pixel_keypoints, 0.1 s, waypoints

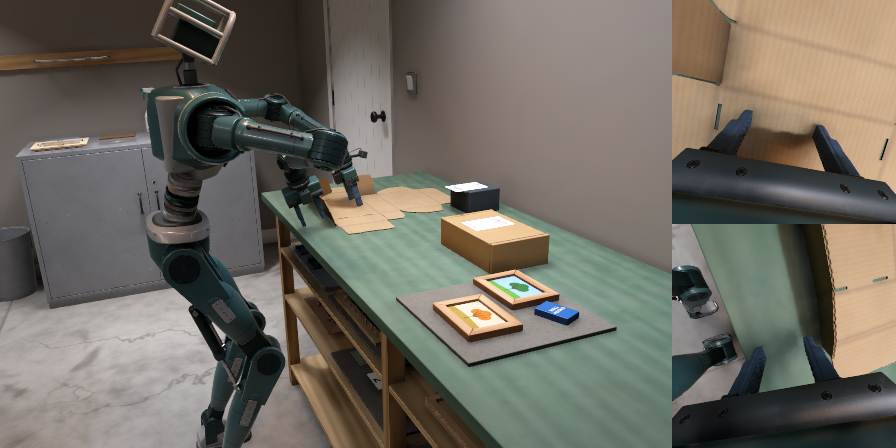R -72 -19 1792, 28 79 55, 91 -40 12, 50. L 66 -85 2036, 32 87 36, 28 28 -92, 80. Base. Camera 560, -5 -95 -30

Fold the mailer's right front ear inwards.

R477443507475500506503482508 L507420502523472502514462502 B501501500
